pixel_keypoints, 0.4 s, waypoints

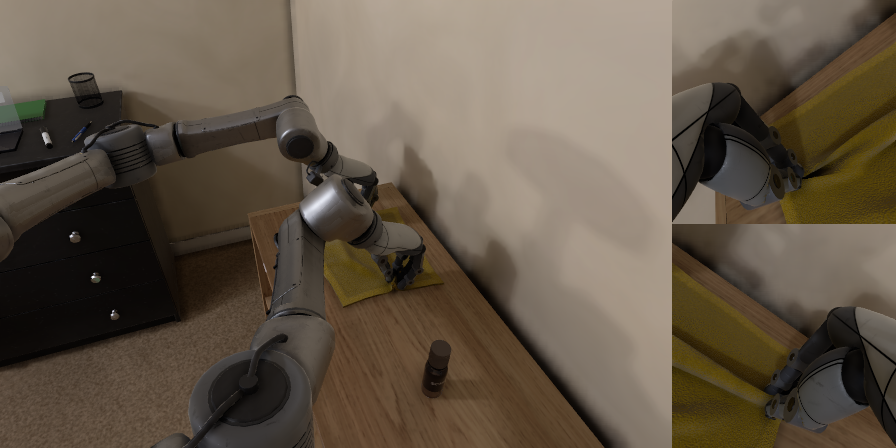R 109 92 825, 6 75 65, 95 -24 19, 0, tips 17 41 135, 25 55 136, 9 57 136, -11 51 132. L 50 -24 968, 6 76 65, -95 24 -19, 0, tips 18 -44 134, 24 -50 134, 9 -58 137, -11 -52 132. Camera 627, -1 -77 -64

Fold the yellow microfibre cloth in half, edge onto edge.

R558466431566542444576536440t506541479i495479490m497487493r500500500 L516379443527451453535445450t505465482i495517491m497516492r500500500
